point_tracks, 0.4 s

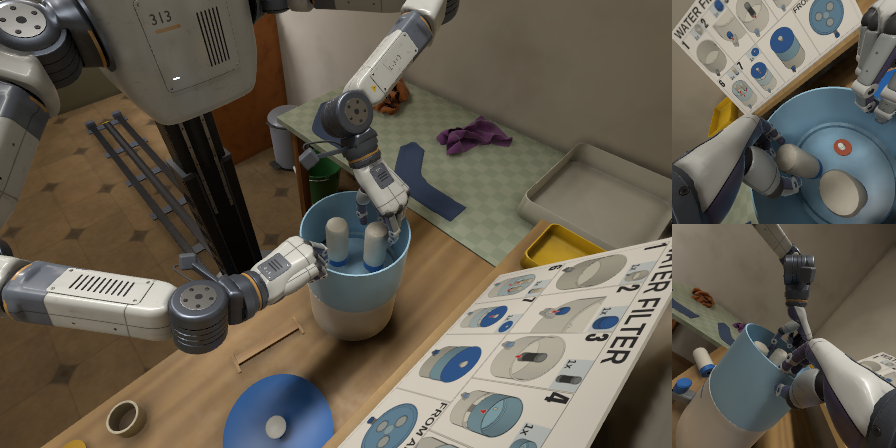R -38 74 618, 43 24 87, 59 -80 -7, 1, tips 14 38 124, 24 54 125, 5 53 125, -10 43 56, -22 42 51. L 80 11 678, 2 66 75, -68 -55 49, 36, tips 15 -12 125, 14 -82 125, 7 -43 74, -10 -40 66, -21 -39 59. Base. Camera 781, -2 -66 -75
0: (273.3, 253.3, 0.514)
1: (309.8, 269.4, 0.619)
2: (316.6, 260.1, 0.617)
3: (0.014, 0.038, 0.124)
4: (0.024, 0.054, 0.125)
5: (0.005, 0.053, 0.125)
6: (-0.010, 0.043, 0.056)
7: (-0.022, 0.042, 0.051)
10: (381.5, 182.2, 0.588)
11: (365.9, 220.8, 0.692)
12: (387.0, 236.7, 0.664)
13: (0.015, -0.012, 0.125)
14: (0.014, -0.082, 0.125)
15: (0.007, -0.043, 0.074)
16: (-0.010, -0.040, 0.066)
17: (-0.021, -0.039, 0.059)
base: (0.000, 0.000, 0.000)

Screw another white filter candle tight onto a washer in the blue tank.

0: (273.2, 253.9, 0.514)
1: (310.1, 269.4, 0.619)
2: (316.7, 260.3, 0.618)
3: (0.015, 0.054, 0.118)
4: (0.021, 0.044, 0.122)
5: (0.005, 0.044, 0.120)
6: (-0.010, 0.042, 0.056)
7: (-0.021, 0.042, 0.051)
10: (381.2, 182.4, 0.587)
11: (362.0, 229.1, 0.677)
12: (390.8, 228.4, 0.677)
13: (0.015, -0.011, 0.125)
15: (0.007, -0.044, 0.073)
17: (-0.022, -0.039, 0.059)
